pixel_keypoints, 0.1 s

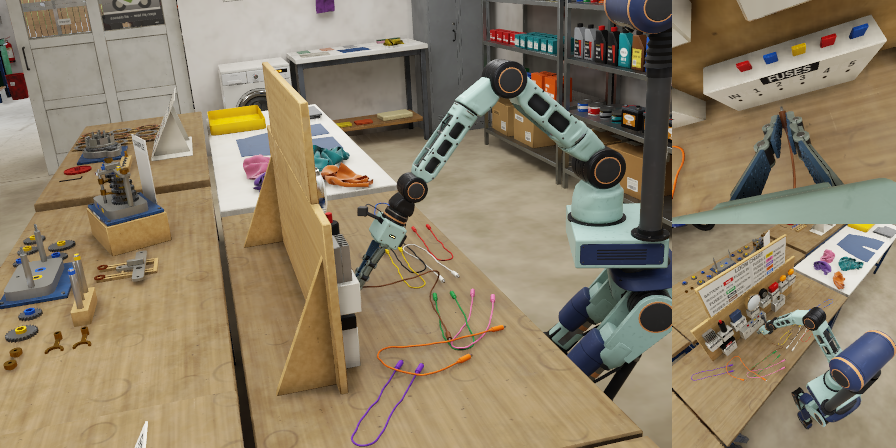R 60 147 1861, -48 86 19, -20 -32 93, 10. Base. Camera 855, -10 -93 -34

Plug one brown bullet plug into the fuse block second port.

R542528500520587503518583498
